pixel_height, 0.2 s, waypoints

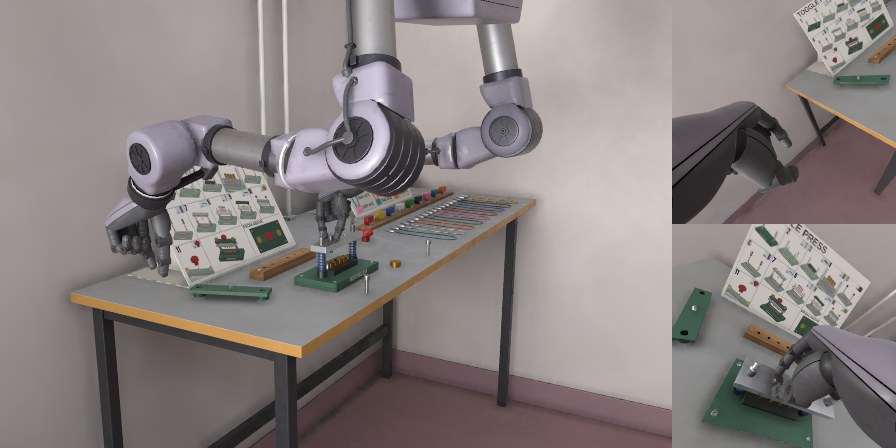R -11 385 1553, -5 100 -4, -76 -2 65, 4, tips 14 33 125, 22 60 126, 5 45 64, -12 43 57, -28 39 52. L -284 315 1067, 10 99 10, 71 0 -70, 15, tips 15 -25 124, 22 -67 126, 5 -44 74, -11 -40 66, -27 -38 59. Base. Camera 496, 0 23 97, 100 0 0

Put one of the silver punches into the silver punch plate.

R331230117500500500501t501499500i500500500m500500500r500500500l500500501 L154264181t500500500i500500500m500500500r500500500l500500500 B500500500
